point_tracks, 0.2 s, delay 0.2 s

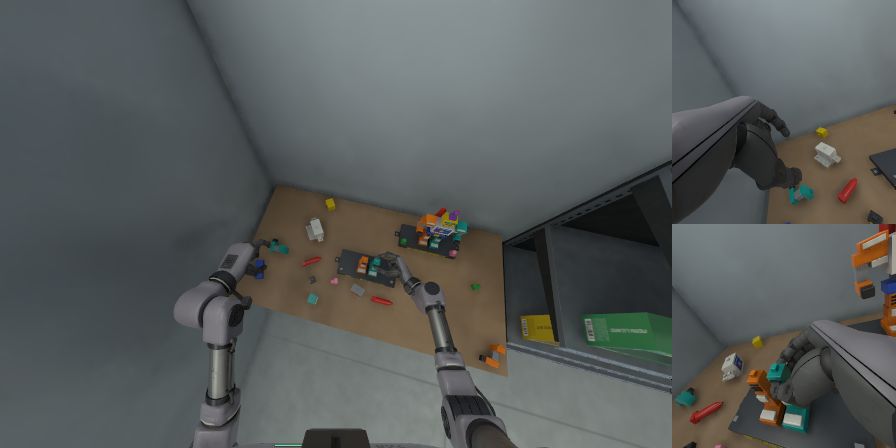R 167 153 885, -84 -4 54, 27 -90 35, 22, tips 15 28 124, 22 64 126, 5 64 125, -12 43 55, -28 40 51. L -214 96 669, 29 10 95, -7 99 -8, 31, tips 15 -14 125, 23 -78 126, 5 -44 74, -11 -40 66, -27 -38 60. Base. Head 0 66. Camera 980, 0 -41 -91
0: (408.0, 266.0, 0.820)
1: (376.1, 266.9, 0.878)
2: (378.3, 256.8, 0.893)
3: (0.015, 0.028, 0.124)
4: (0.022, 0.064, 0.126)
5: (0.005, 0.064, 0.125)
6: (-0.012, 0.043, 0.055)
7: (-0.028, 0.040, 0.051)
10: (234.8, 256.9, 0.555)
11: (262.6, 263.7, 0.667)
12: (264.2, 246.4, 0.671)
13: (0.015, -0.014, 0.125)
14: (0.023, -0.078, 0.126)
15: (0.005, -0.044, 0.074)
16: (-0.011, -0.040, 0.066)
17: (-0.027, -0.038, 0.060)
base: (0.000, 0.000, 0.000)
head: (0.001, 1.153)

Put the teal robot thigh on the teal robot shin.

0: (407.5, 266.4, 0.826)
1: (376.2, 265.4, 0.887)
2: (377.6, 259.1, 0.896)
3: (0.016, 0.038, 0.121)
4: (0.022, 0.059, 0.125)
5: (0.005, 0.060, 0.123)
10: (234.8, 256.9, 0.555)
11: (262.5, 263.7, 0.667)
12: (264.2, 246.3, 0.671)
16: (-0.012, -0.040, 0.066)
